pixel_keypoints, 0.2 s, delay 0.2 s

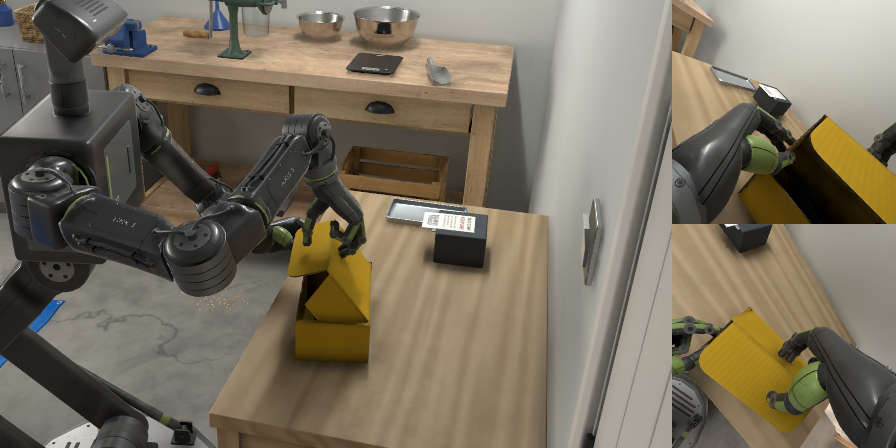R -17 36 1400, -34 85 40, 93 25 26, 53, tips 15 13 124, 24 81 125, 7 81 125, -10 40 66, -21 39 60. L -33 50 1535, 83 45 -33, -54 50 -68, 3, tips 15 -37 125, 25 -56 127, 6 -53 125, -10 -42 57, -21 -41 52. Base. Camera 871, 3 -88 -47

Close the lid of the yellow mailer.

R493450501464536507499542503t500500500i500499500r500500499l500500500 L434496500477544496488529503t501511500i500488500m500488500r500500502l500501502 B500500500
